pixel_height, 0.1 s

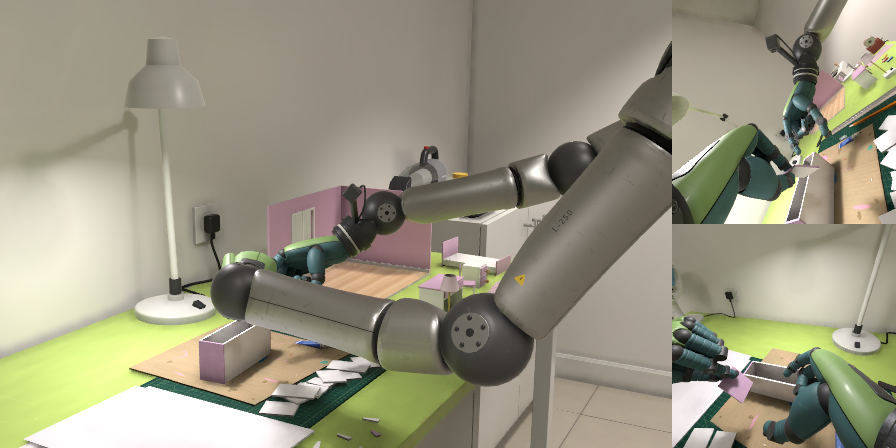R -82 392 1292, -33 76 -57, -90 -7 43, 45, tips 15 6 125, 15 88 125, 6 44 74, -10 40 66, -22 39 60. L -122 374 1212, -18 74 65, -16 63 -76, 0, tips 15 -37 125, 17 -50 125, 6 -45 65, -10 -42 58, -22 -41 52. Camera 506, 0 20 98, 100 0 0

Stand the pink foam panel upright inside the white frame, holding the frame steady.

R281296114513502505499t500501500i500500501m500499501r500499499l500500500 L243298139479487504500t502490497i501507498m500500500r500500500l501501500
